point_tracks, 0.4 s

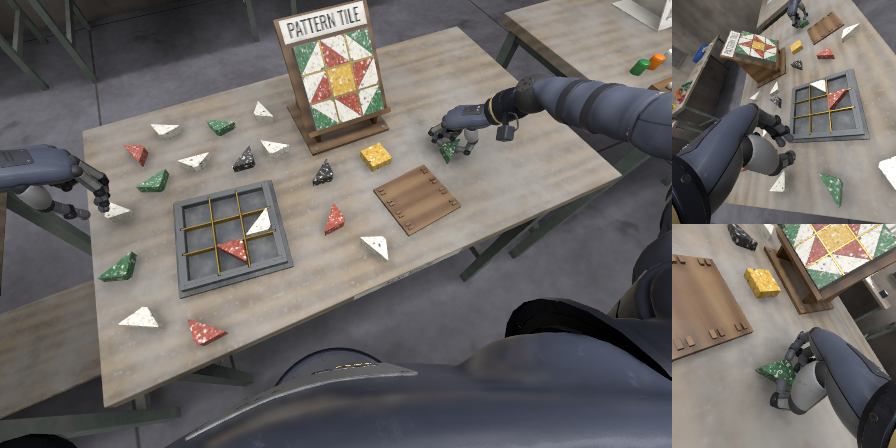R 281 -189 786, 0 48 88, -88 -42 23, 17, tips 17 24 106, 17 69 108, 6 44 69, -10 40 61, -21 39 55. L -390 -26 495, 0 48 88, -72 61 -33, 12, tips 16 -34 124, 24 -60 126, 7 -60 125, -10 -40 66, -21 -39 60. Base. Camera 611, 0 -48 -88
0: (464.1, 110.0, 0.681)
1: (453.8, 150.8, 0.781)
2: (439.6, 145.4, 0.790)
3: (0.017, 0.024, 0.106)
4: (0.017, 0.069, 0.108)
5: (0.006, 0.044, 0.069)
6: (-0.010, 0.040, 0.061)
7: (-0.021, 0.039, 0.055)
10: (22.6, 156.1, 0.390)
11: (79.4, 212.6, 0.490)
12: (98.9, 200.8, 0.500)
13: (0.016, -0.034, 0.124)
14: (0.024, -0.060, 0.126)
15: (0.007, -0.060, 0.125)
16: (-0.010, -0.040, 0.066)
17: (-0.021, -0.039, 0.060)
base: (0.000, 0.000, 0.000)

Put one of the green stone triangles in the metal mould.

0: (465.0, 106.0, 0.671)
1: (451.5, 146.9, 0.773)
2: (443.0, 143.3, 0.779)
3: (0.018, 0.036, 0.102)
4: (0.019, 0.057, 0.103)
5: (0.006, 0.044, 0.064)
6: (-0.010, 0.041, 0.057)
7: (-0.021, 0.040, 0.053)
10: (22.6, 156.0, 0.390)
11: (79.4, 212.6, 0.490)
12: (98.9, 200.8, 0.500)
13: (0.015, -0.033, 0.124)
15: (0.006, -0.061, 0.126)
